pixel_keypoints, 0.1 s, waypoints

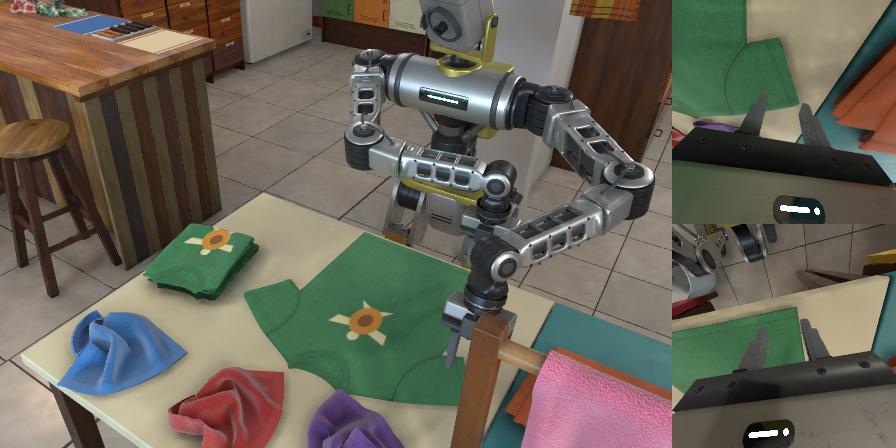R 318 85 1245, 0 83 56, 84 30 -44, 45. L 225 248 1002, -15 92 36, 84 31 -44, 45. Base. Camera 1659, 1 -83 -56

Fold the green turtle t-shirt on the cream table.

R653500510630561509657576510 L642637512643736512608711512 B500500500
